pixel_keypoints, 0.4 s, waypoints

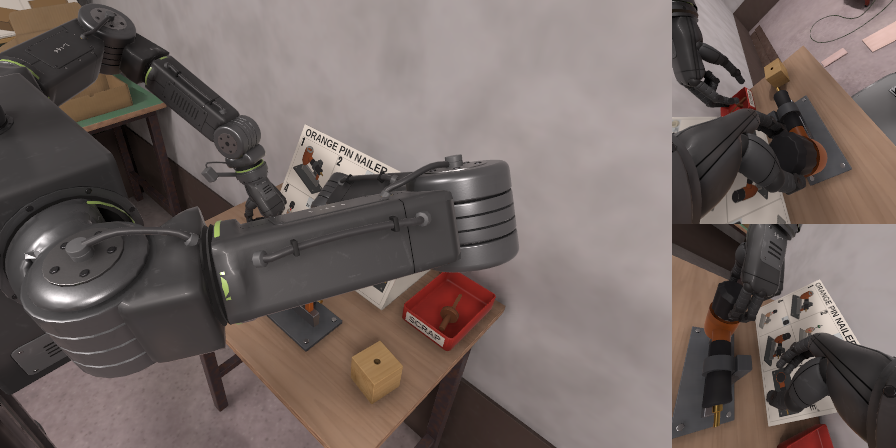R -17 40 870, -1 77 63, -8 -63 77, 31, tips 12 18 104, 20 61 105, 5 61 105, -8 34 55, -18 33 50. L -158 9 940, -23 65 72, -79 -56 25, 54, tips 13 -8 105, 20 -75 106, 5 -74 105, -8 -35 48, -18 -34 43. Base. Camera 795, 1 -78 -63

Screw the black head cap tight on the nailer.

R490455500491540503490518498t500500500m500500500r500500500l500500500 L415452488427490508421523491t500483499i499511500m501512498l500500500 B500500500
